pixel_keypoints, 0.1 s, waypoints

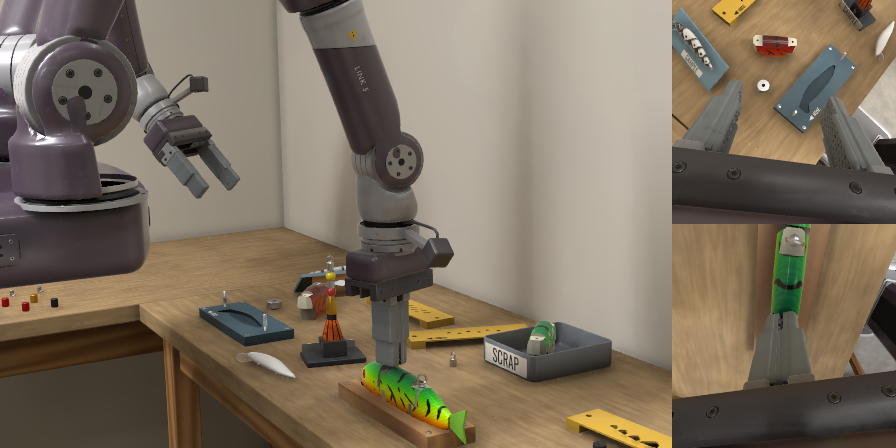R 63 147 1240, 3 98 18, -71 15 -69, 2. L -190 -64 1698, 63 74 -22, -50 18 -84, 71. Base. Camera 446, -3 -98 -18

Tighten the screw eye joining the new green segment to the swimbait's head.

R552537500560689497547693503 L333355500361445500396432500 B500500500
